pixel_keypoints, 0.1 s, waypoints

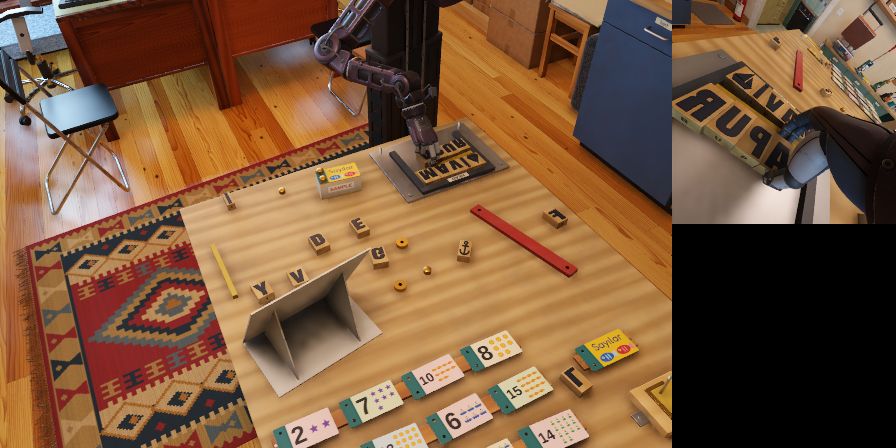R 250 -187 1566, 10 70 71, 38 63 -68, 46, tips 12 8 104, 20 67 105, 5 67 105, -9 36 47, -18 35 43. Base. Camera 1005, -7 -72 -70

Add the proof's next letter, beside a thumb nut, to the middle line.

R591341498583384500597407496t501496500i500504500m501504500r500499500l501499501 B500500500
